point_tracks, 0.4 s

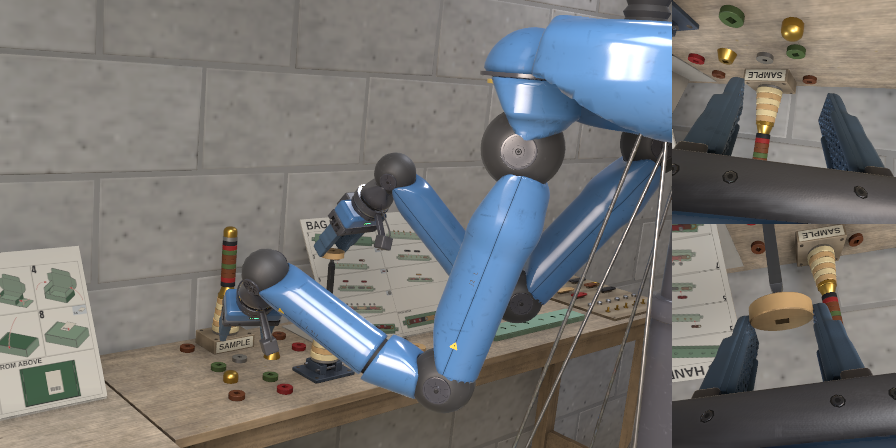R -8 44 1583, -51 60 62, -73 8 -68, 47. L -166 194 1457, -25 53 81, -96 -2 -27, 63. Base. Camera 622, 8 -98 -20
0: (363.5, 207.9, 1.509)
1: (343.2, 243.7, 1.606)
2: (318.2, 246.9, 1.560)
10: (253.7, 300.6, 1.359)
11: (219.7, 330.7, 1.446)
12: (265.6, 330.1, 1.468)
base: (0.000, 0.000, 0.000)

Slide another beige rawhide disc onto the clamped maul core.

0: (361.2, 235.3, 1.520)
1: (340.3, 269.5, 1.615)
2: (317.2, 273.1, 1.573)
10: (253.7, 300.6, 1.360)
11: (219.7, 330.6, 1.446)
12: (265.6, 330.1, 1.469)
